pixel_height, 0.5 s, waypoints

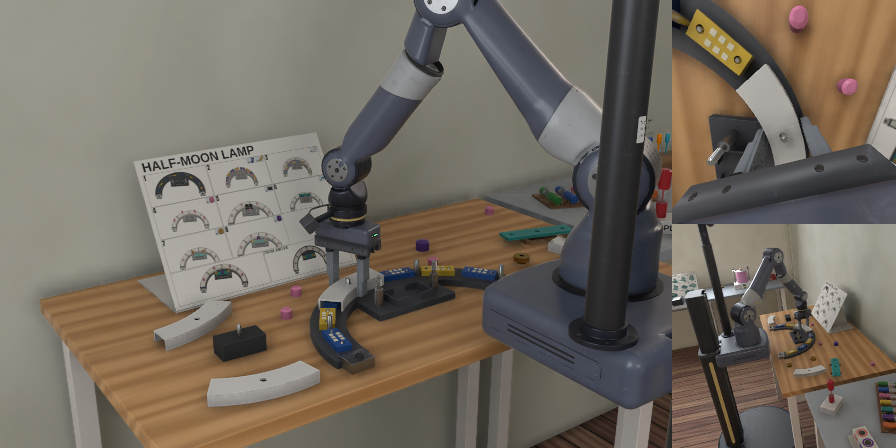R 13 583 1364, 0 100 -1, -83 0 56, 49. Base. Camera 612, 0 32 95, 100 1 0

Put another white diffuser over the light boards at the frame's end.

R346274051500501501514 B500500500
